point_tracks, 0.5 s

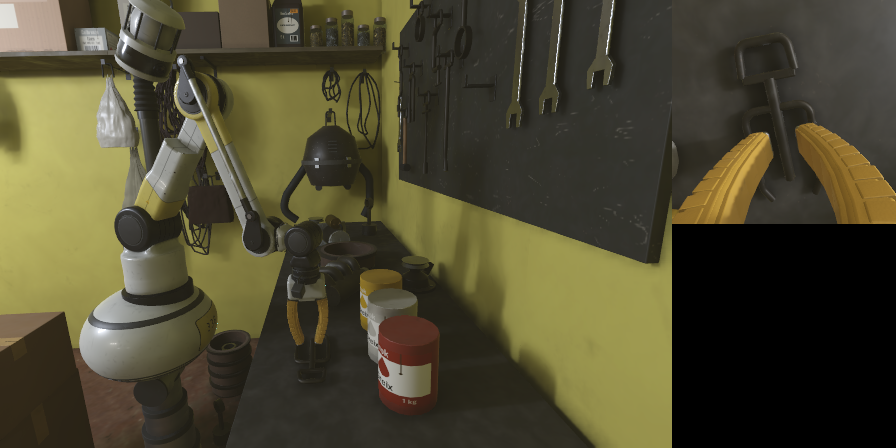R -65 286 843, 3 98 21, -100 4 -5, 25. Camera 503, -3 -98 -21
0: (306.1, 294.1, 0.817)
1: (317.8, 339.2, 0.844)
2: (299.2, 340.3, 0.842)

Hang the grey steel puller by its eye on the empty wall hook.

0: (309.6, 310.2, 0.826)
1: (320.9, 354.4, 0.853)
2: (302.7, 355.5, 0.851)
